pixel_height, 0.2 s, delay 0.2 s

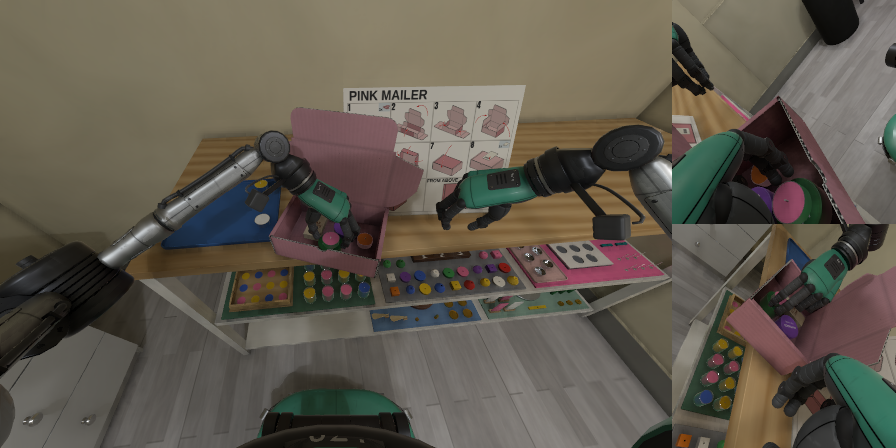R 247 333 295, 5 98 20, -97 0 25, 31, tips 15 24 124, 24 70 126, 7 70 126, -10 40 66, -22 39 60. L -11 392 305, 0 100 1, -96 0 26, 49, tips 15 -14 124, 24 -78 125, 7 -78 126, -10 -40 66, -22 -40 59. Base. Head 0 41. Camera 440, 0 75 66, 100 0 0

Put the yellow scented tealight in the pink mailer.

Rt500500500i500501500m500500500r500500499l500500500 L316216103502496500499t500500500i500500500m500500500r500500500l501501501 B500500500 E499500
